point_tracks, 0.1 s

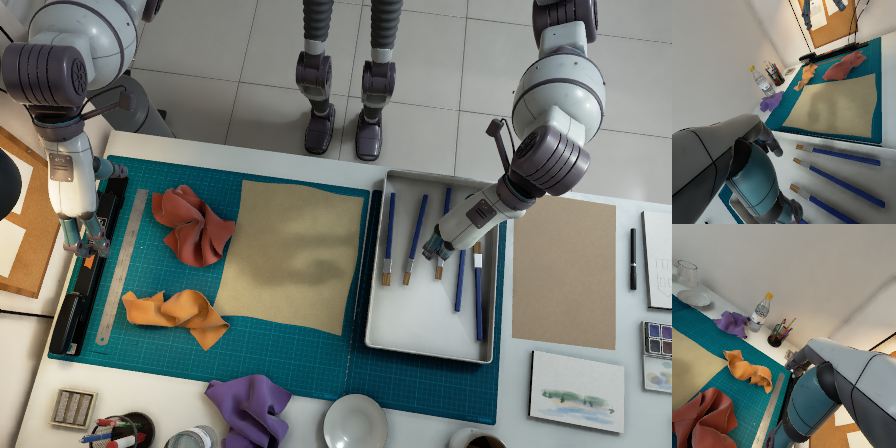R -390 -25 854, -1 29 96, -14 95 -29, 119, tips 21 -14 152, 30 130 154, 6 130 155. L 215 26 934, 0 30 96, 77 -61 19, 52, tips 22 -8 153, 21 -108 155, 8 -54 93. Base. Camera 1038, 1 -29 -96
0: (73.3, 182.4, 0.739)
1: (118.4, 171.0, 0.874)
2: (96.6, 247.1, 0.834)
3: (0.021, -0.014, 0.152)
4: (0.030, 0.130, 0.154)
5: (0.006, 0.130, 0.155)
10: (465.4, 217.1, 0.819)
11: (463.4, 225.0, 0.941)
12: (435.3, 248.6, 0.927)
13: (0.022, -0.008, 0.153)
14: (0.021, -0.108, 0.155)
15: (0.008, -0.054, 0.093)
base: (0.000, 0.000, 0.000)

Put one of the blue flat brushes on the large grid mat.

0: (73.5, 182.2, 0.739)
1: (118.6, 170.8, 0.874)
2: (96.8, 246.9, 0.834)
10: (464.9, 216.6, 0.829)
11: (462.9, 226.6, 0.949)
12: (434.7, 245.0, 0.938)
13: (0.022, -0.013, 0.151)
14: (0.021, -0.103, 0.153)
15: (0.008, -0.054, 0.094)
